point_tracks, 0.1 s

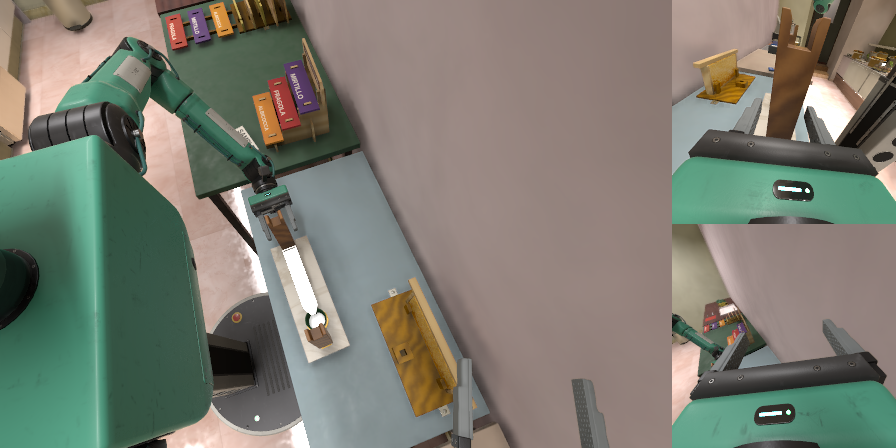R 200 168 345, 17 -87 46, 98 13 -12, 110. L -149 20 880, 37 87 -31, -93 36 -11, 63. Camera 984, -5 -41 -91
0: (534.4, 526.5, 0.289)
1: (459.2, 368.8, 0.353)
2: (587.2, 392.1, 0.337)
10: (267.0, 193.0, 0.917)
11: (266.1, 235.7, 0.875)
12: (294.9, 224.7, 0.884)

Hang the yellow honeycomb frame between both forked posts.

0: (530.5, 518.2, 0.301)
1: (474.0, 371.1, 0.365)
2: (558.9, 385.0, 0.354)
10: (265.5, 188.7, 0.920)
11: (264.5, 231.0, 0.878)
12: (293.3, 220.1, 0.888)
